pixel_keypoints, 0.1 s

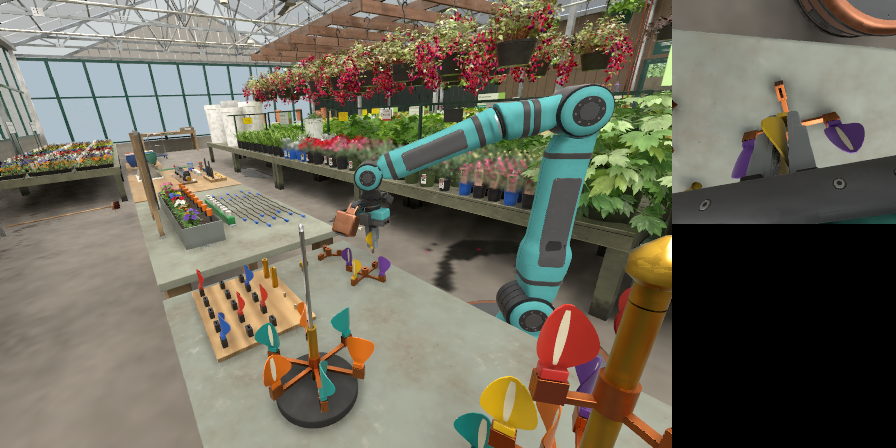R 120 65 997, 9 94 32, 79 12 -60, 9. Base. Camera 509, -5 -94 -35

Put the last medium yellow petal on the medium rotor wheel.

R535482513535533510539534516
